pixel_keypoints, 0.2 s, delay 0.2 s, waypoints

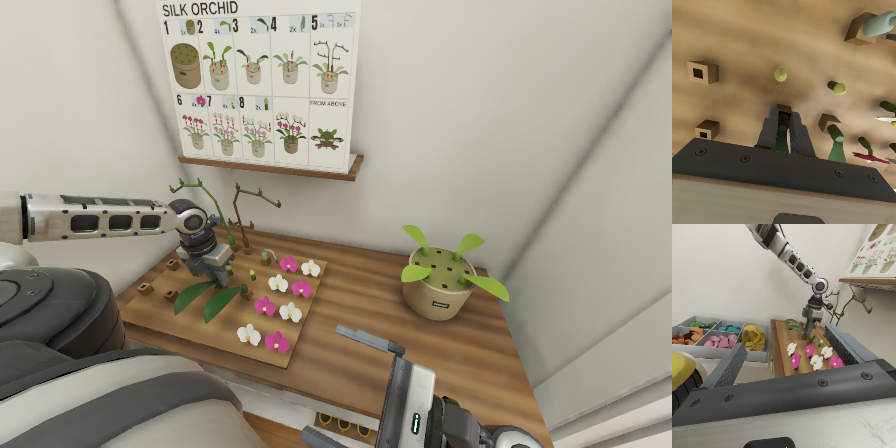R -8 205 296, -93 -23 29, 34 -83 43, 110. L -305 147 590, 1 78 62, 97 15 -20, 17. Base. Head 35 36. Camera 520, 0 -81 -59

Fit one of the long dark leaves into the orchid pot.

R587798496473822500508654497 L366529490386580495380578489 B500500500 E500497
